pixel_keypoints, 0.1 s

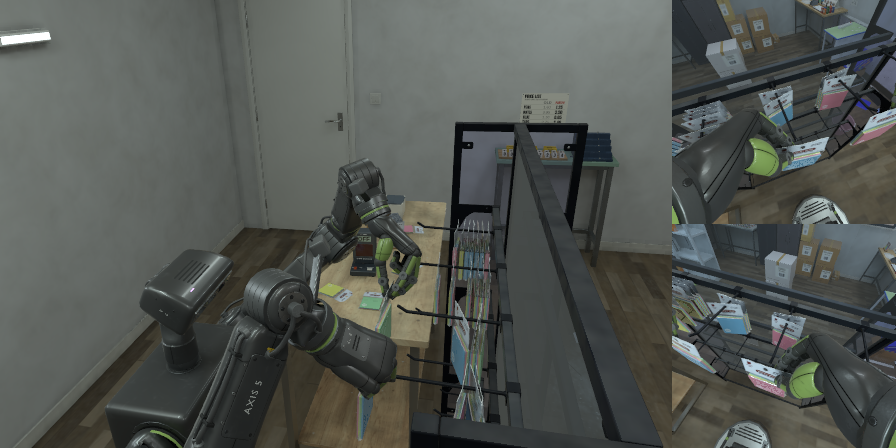R 46 213 744, 4 60 80, 96 18 -19, 0, tips 14 39 124, 24 52 125, 7 51 125, -10 43 56, -22 41 51. L 102 123 945, -20 98 -2, -96 -20 18, 0, tips 15 -39 124, 24 -50 125, 6 -51 125, -10 -43 55, -22 -42 51. Base. Camera 1091, -4 -91 -40

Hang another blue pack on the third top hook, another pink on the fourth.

R533668502526717501539722501t500509497i499496498m499495498r500500500l501499501 L569505501t501489496i498506498m499505498r500500500l500500500 B500500500
